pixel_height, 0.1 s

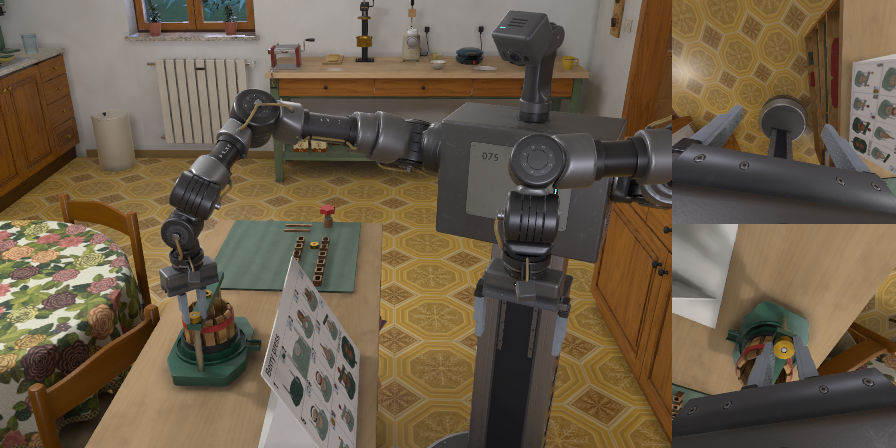R -319 753 1165, 0 100 0, -82 0 -57, 26. L 277 593 841, 1 100 0, -88 1 47, 110. Base. Camera 932, -1 42 91, 100 2 0

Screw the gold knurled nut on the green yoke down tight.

R193314179500555500491 L516335339 B500500500
